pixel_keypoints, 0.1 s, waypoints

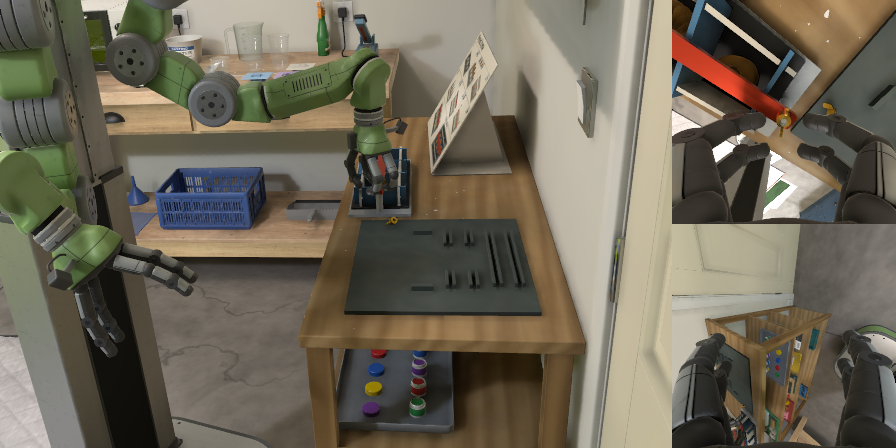R -260 122 991, 65 70 30, -76 59 27, 126, tips 18 -74 147, 18 74 147, -18 74 147, -18 -74 147. L 76 -71 1513, 6 90 43, 48 35 -81, 36, tips 19 26 131, 18 -26 131, -18 -23 130, -18 23 130. Base. Camera 640, -6 -90 -42

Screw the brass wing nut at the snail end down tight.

R248541500350584500278672500i500500500 L537369496553452504525448488t500501500i500500500m500498500r500502500 B501499500
